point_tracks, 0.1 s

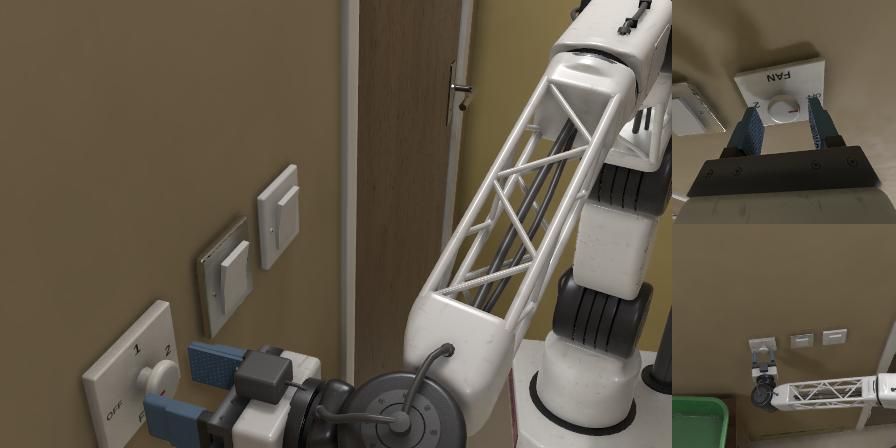R -125 136 569, -94 -17 30, -35 47 -81, 56. Camera 1734, 0 -87 -50
0: (318.7, 426.0, 0.533)
1: (206.1, 359.6, 0.600)
2: (157.6, 420.8, 0.538)

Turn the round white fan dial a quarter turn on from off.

0: (299.9, 421.7, 0.538)
1: (190.0, 356.7, 0.605)
2: (140.4, 417.1, 0.543)
